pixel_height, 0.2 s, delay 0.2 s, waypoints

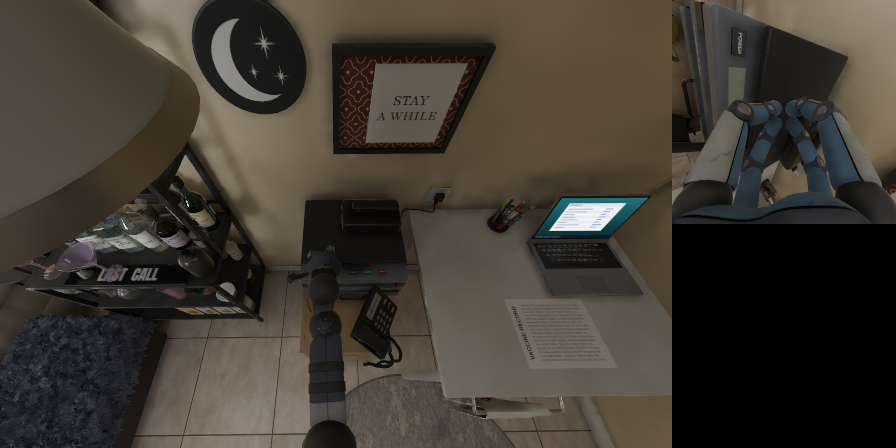R -37 716 320, -4 76 65, 49 -55 67, 13, tips 0 -15 147, 14 0 147, 0 14 146, -14 0 147. Base. Head 0 58. Camera 994, 0 85 53, 100 0 0

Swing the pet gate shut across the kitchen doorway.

R326281286508465467501t500501500i500500501m500500500r500500500 B500500500 E500500
